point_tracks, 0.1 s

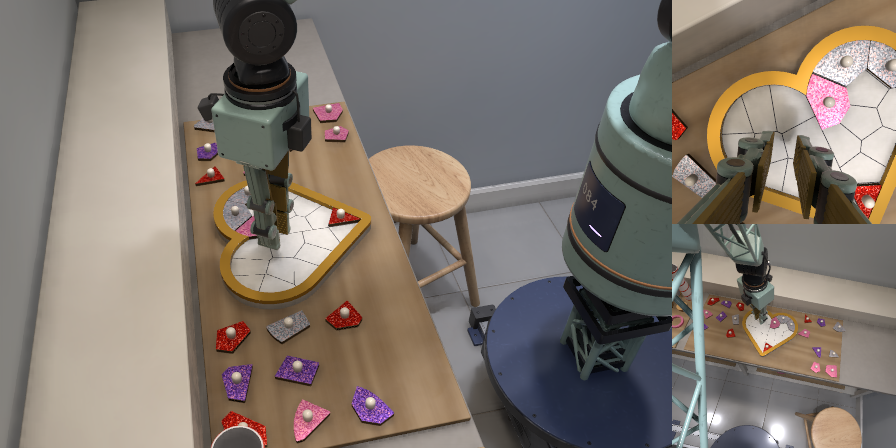R -93 5 996, 0 72 70, 37 -65 67, 24. Base. Camera 783, -1 -72 -70
0: (266.9, 163.6, 0.913)
1: (266.2, 235.7, 0.982)
2: (278.8, 216.7, 1.011)
base: (0.000, 0.000, 0.000)

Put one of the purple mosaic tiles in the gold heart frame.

0: (288.0, 192.0, 0.871)
1: (286.3, 265.3, 0.940)
2: (299.0, 244.6, 0.969)
